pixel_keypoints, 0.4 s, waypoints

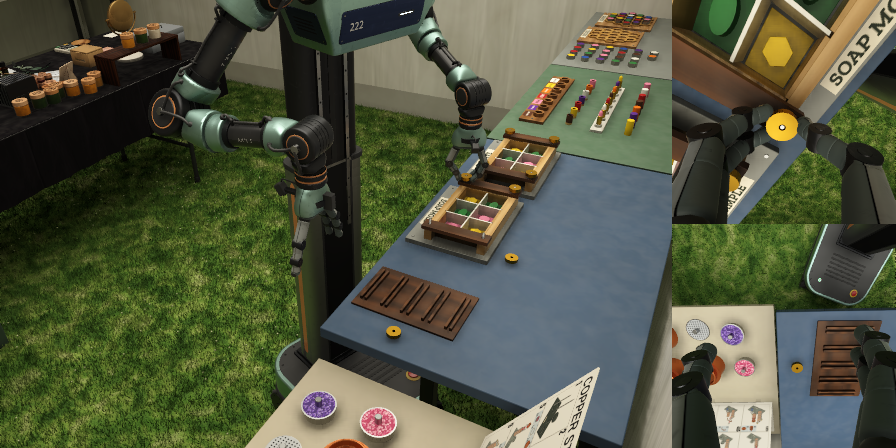R -40 47 1190, 4 83 55, 48 -50 72, 126, tips 0 -75 146, 12 74 147, -12 74 147. L 357 -134 1660, 4 84 55, -100 2 4, 19, tips 0 19 145, 12 -18 146, -12 -17 146. Base. Camera 881, -4 -84 -55

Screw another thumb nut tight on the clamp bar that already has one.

R475456500459564500497507500i500500500m500500500 L631366501625423505631428496t500486495i500511496m500511496 B500500500
